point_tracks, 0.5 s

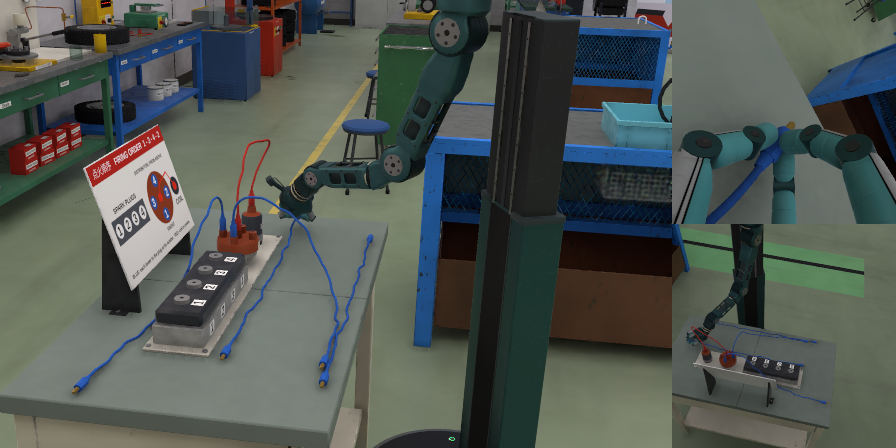R -108 -33 2320, 1 30 95, 92 -39 11, 7, tips 0 -15 151, 5 3 147, -14 8 151. Base. Camera 1659, 3 -94 -34
0: (295.3, 198.0, 2.205)
1: (293.4, 213.4, 2.318)
2: (302.1, 209.7, 2.321)
3: (0.000, -0.015, 0.151)
4: (0.005, 0.003, 0.147)
5: (-0.014, 0.008, 0.151)
base: (0.000, 0.000, 0.000)

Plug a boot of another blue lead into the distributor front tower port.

0: (295.6, 170.9, 2.170)
1: (289.7, 201.0, 2.258)
2: (296.8, 201.8, 2.259)
3: (0.000, -0.001, 0.144)
4: (-0.003, -0.002, 0.142)
5: (0.004, -0.004, 0.140)
